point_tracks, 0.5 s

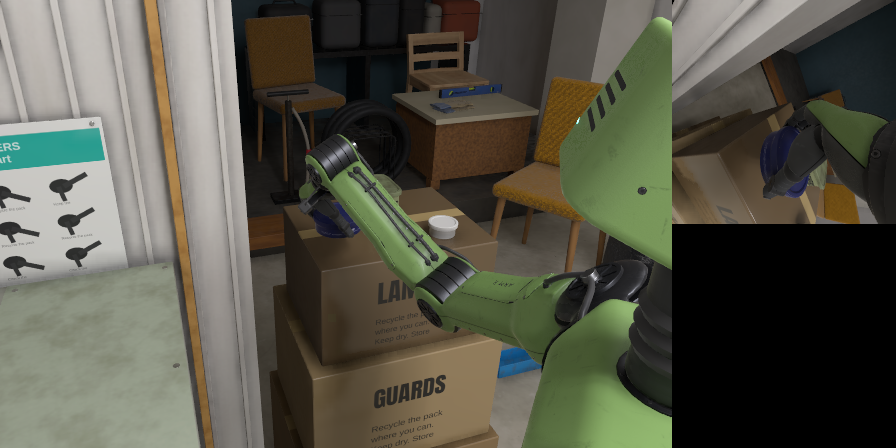R -9 -4 1134, 37 65 66, -61 -37 70, 86, tips 14 -6 125, 22 92 125, 3 99 125, -13 102 122. Camera 1483, 0 -89 -45
0: (306.0, 178.0, 1.054)
1: (347.3, 231.0, 1.096)
2: (314.5, 211.4, 1.171)
3: (0.014, -0.006, 0.125)
4: (0.022, 0.092, 0.125)
5: (0.003, 0.099, 0.125)
6: (-0.013, 0.102, 0.122)

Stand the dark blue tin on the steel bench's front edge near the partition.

0: (272.5, 191.7, 0.940)
1: (316.8, 243.5, 1.003)
2: (278.3, 228.6, 1.053)
3: (0.012, 0.029, 0.127)
4: (0.021, 0.073, 0.126)
5: (0.004, 0.083, 0.124)
6: (-0.012, 0.091, 0.123)
